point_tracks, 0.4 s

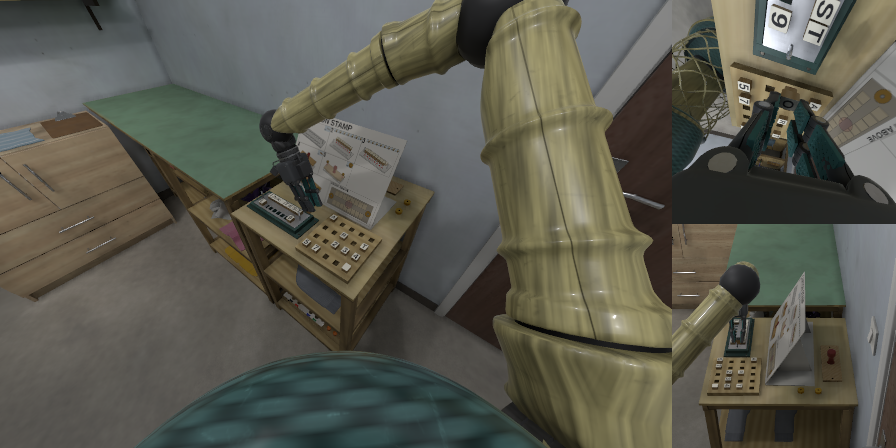R -78 -63 695, 34 82 46, 61 -56 56, 21. Head -5 46. Camera 565, 0 -70 -71
0: (293.5, 166.3, 0.640)
1: (305.3, 206.0, 0.683)
2: (314.2, 199.2, 0.706)
head: (-0.083, 0.795)

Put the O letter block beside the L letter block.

0: (264.7, 158.1, 0.672)
1: (278.9, 195.8, 0.719)
2: (286.0, 191.0, 0.737)
